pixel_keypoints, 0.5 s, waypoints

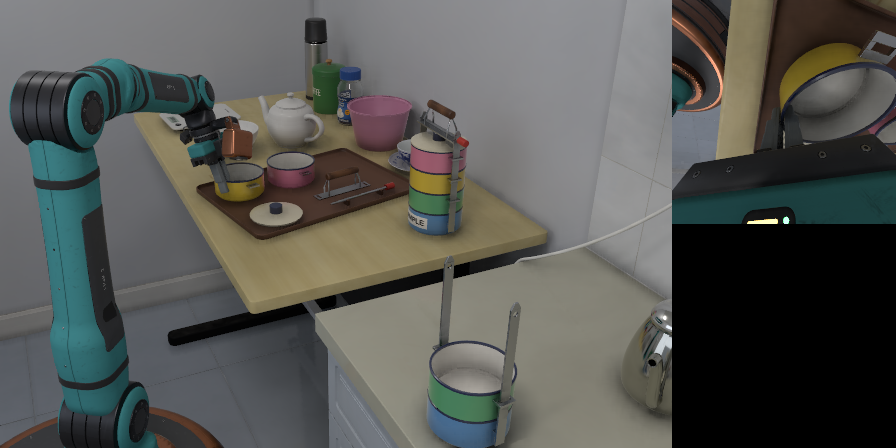R -262 -88 1761, 30 91 28, 47 -40 79, 5. Base. Camera 753, -1 -89 -45

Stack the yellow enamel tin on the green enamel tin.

R390346409406426412410421409
